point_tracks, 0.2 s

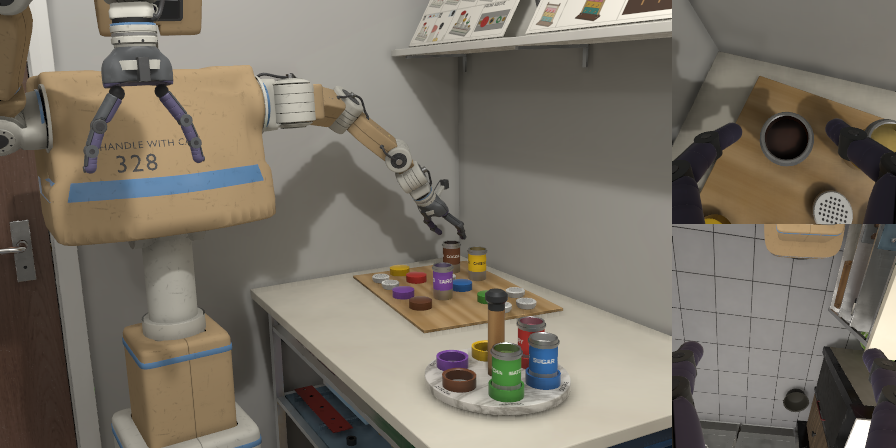R -261 -91 964, 4 98 21, 88 -13 46, 126, tips 0 -74 146, 0 74 147. L 320 25 1973, 52 63 58, 66 13 -74, 68, tips 0 42 146, 0 -42 147. Base. Camera 568, -4 -98 -21
0: (136.2, 67.1, 0.939)
1: (89.7, 161.6, 0.931)
2: (196.5, 151.9, 0.998)
3: (0.000, -0.074, 0.146)
4: (0.000, 0.074, 0.147)
10: (430.0, 204.5, 1.904)
11: (461.6, 234.2, 1.940)
12: (437.1, 229.8, 2.006)
13: (0.000, 0.042, 0.146)
14: (0.000, -0.042, 0.147)
base: (0.000, 0.000, 0.000)

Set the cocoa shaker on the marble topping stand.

0: (136.4, 67.1, 0.939)
1: (90.0, 161.7, 0.931)
2: (196.8, 151.9, 0.998)
10: (430.8, 213.2, 1.908)
11: (461.1, 242.4, 1.947)
12: (438.9, 238.2, 2.007)
13: (0.000, 0.037, 0.146)
14: (0.000, -0.037, 0.147)
